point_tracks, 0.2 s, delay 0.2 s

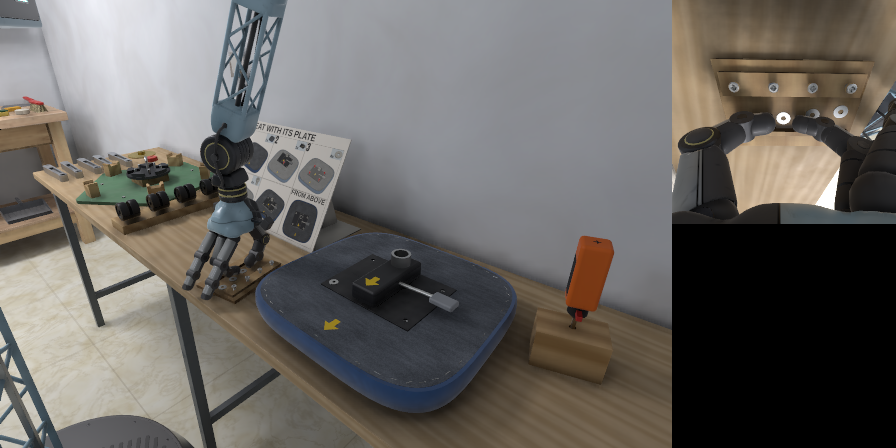R -216 103 945, 1 91 42, -58 35 -74, 19, tips 0 -22 158, 30 124 157, 0 20 161, -30 125 157. Base. Camera 1288, -2 -91 -43
0: (235.7, 220.5, 0.895)
1: (247.9, 264.1, 0.960)
2: (235.3, 271.4, 0.931)
3: (0.000, -0.022, 0.158)
4: (0.030, 0.124, 0.157)
5: (0.000, 0.020, 0.161)
6: (-0.030, 0.125, 0.157)
base: (0.000, 0.000, 0.000)

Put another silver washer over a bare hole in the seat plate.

0: (235.8, 222.4, 0.897)
1: (247.9, 265.8, 0.962)
2: (235.6, 273.0, 0.933)
3: (0.000, -0.020, 0.158)
4: (0.030, 0.124, 0.158)
5: (0.000, 0.018, 0.160)
6: (-0.030, 0.126, 0.157)
